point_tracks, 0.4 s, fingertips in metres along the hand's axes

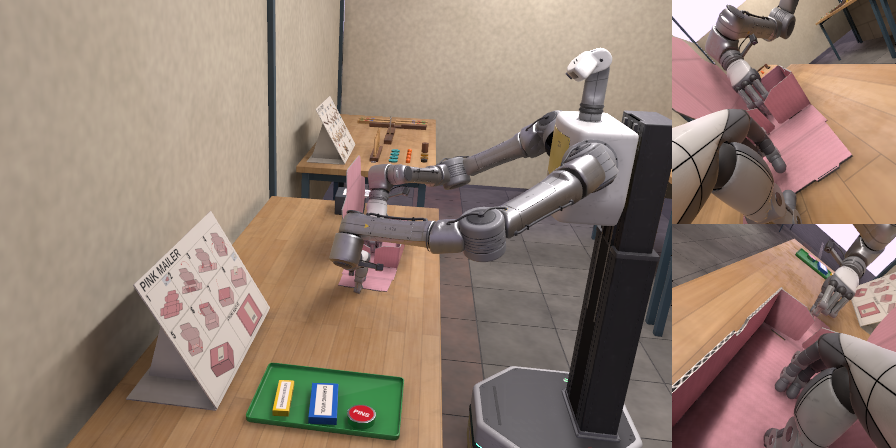R 137 71 1969, -3 93 36, -23 35 -91, 42, tips 14 21 134, 25 78 135, 7 79 135, -11 81 132. L 73 173 1727, 3 80 59, -23 58 -78, 11, tips 16 -31 122, 18 -70 124, 7 -47 80, -11 -44 72. Base. Camera 784, 3 -93 -36
0: (378.9, 210.2, 1.926)
1: (378.4, 241.2, 1.997)
2: (375.3, 248.4, 1.941)
3 thumb: (0.014, 0.021, 0.134)
4 index: (0.025, 0.078, 0.135)
5 middle: (0.007, 0.079, 0.135)
6 ring: (-0.011, 0.081, 0.132)
10: (360.1, 250.6, 1.656)
11: (359.4, 286.8, 1.715)
12: (361.5, 279.6, 1.740)
13 thumb: (0.016, -0.031, 0.122)
14 index: (0.018, -0.070, 0.124)
15 middle: (0.007, -0.047, 0.080)
16 ring: (-0.011, -0.044, 0.072)
base: (0.000, 0.000, 0.000)

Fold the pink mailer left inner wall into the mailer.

0: (378.8, 212.3, 1.928)
1: (378.5, 242.8, 2.001)
2: (375.2, 250.4, 1.944)
4 index: (0.025, 0.083, 0.136)
5 middle: (0.007, 0.081, 0.136)
10: (360.3, 246.9, 1.658)
11: (360.0, 281.6, 1.723)
12: (361.4, 276.7, 1.739)
13 thumb: (0.016, -0.032, 0.122)
14 index: (0.017, -0.070, 0.124)
15 middle: (0.007, -0.046, 0.080)
